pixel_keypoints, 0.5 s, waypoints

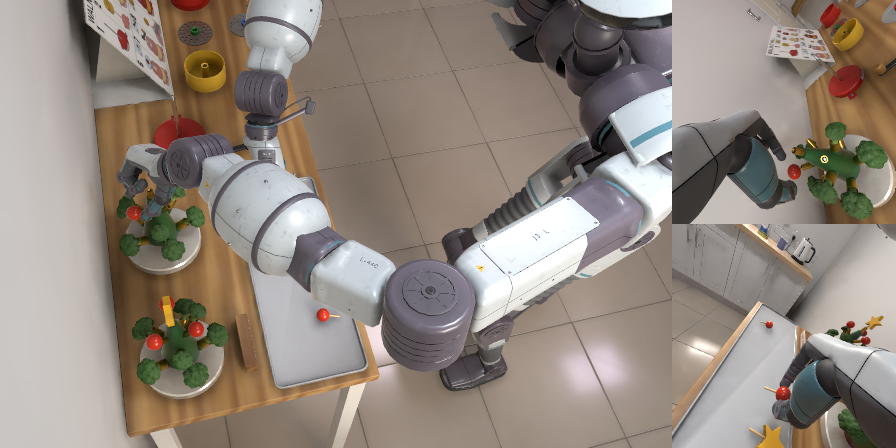R -139 -37 1426, -12 53 84, 9 85 -52, 10, tips 21 35 153, 24 76 154, 9 55 79. L -370 -43 1262, -44 66 61, 62 72 -33, 22, tips 21 -29 153, 22 -87 155, 9 -54 91. Base. Camera 1279, 8 -53 -85

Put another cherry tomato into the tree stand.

R379384440372424443366435447t501509498i501492498m500500500 L349442463352513483344483488t500501500i500498500m500500502 B500500500
